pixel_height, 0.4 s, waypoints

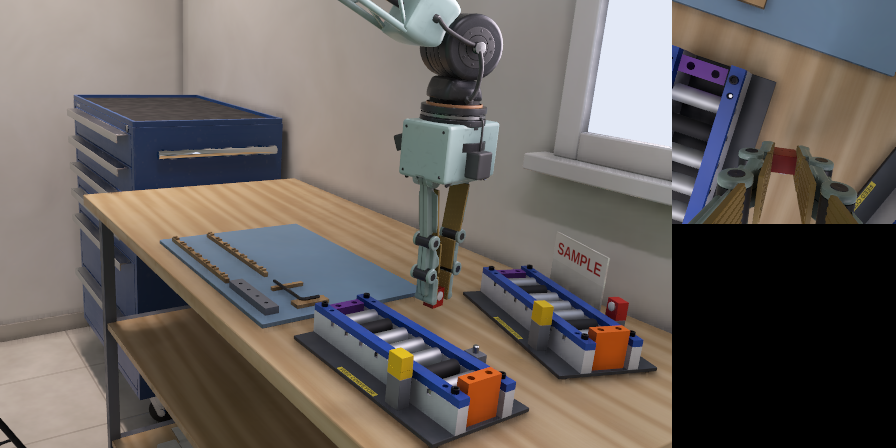R 166 345 919, 0 100 1, 72 0 70, 23. Base. Camera 429, 2 27 96, 100 -6 0

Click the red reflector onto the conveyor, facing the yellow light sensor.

R452289100499584500489 B500500500
